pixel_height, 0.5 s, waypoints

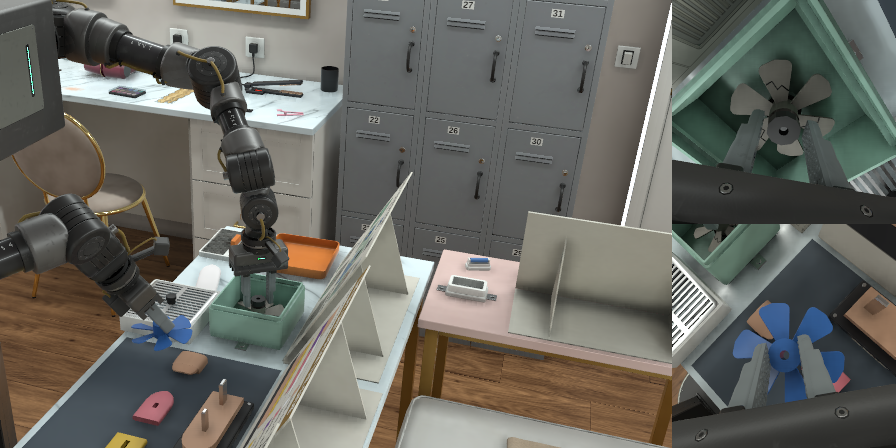R -271 767 1163, 41 85 33, 63 0 -77, 27. L -121 854 1390, 0 100 0, -93 0 -37, 38. Camera 917, 2 44 90, 100 -5 0

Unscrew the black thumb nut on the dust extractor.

R160319150500500500473 L257298062500600500500
